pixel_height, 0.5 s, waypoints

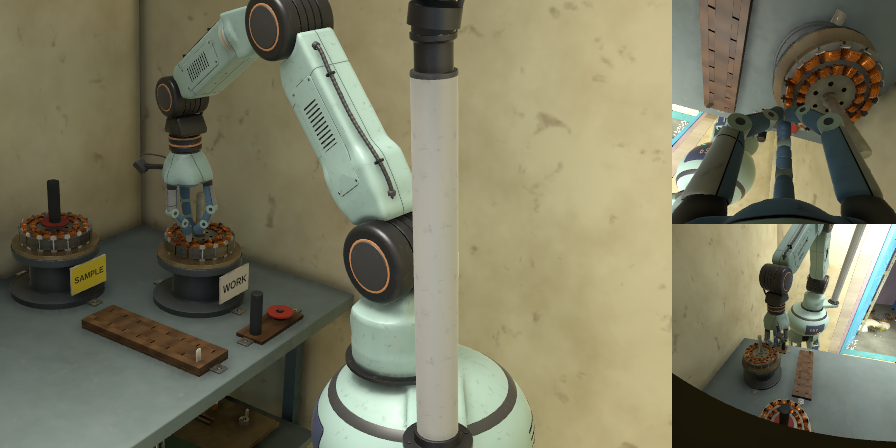R -230 626 1532, 7 100 -2, 64 -3 77, 2, tips 0 -7 146, 7 5 145, -11 6 146. Base. Camera 806, 3 37 93, 100 -7 0

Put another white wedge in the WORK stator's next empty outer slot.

R189232168499499496499t500506497i493492495m500500500 B500500500
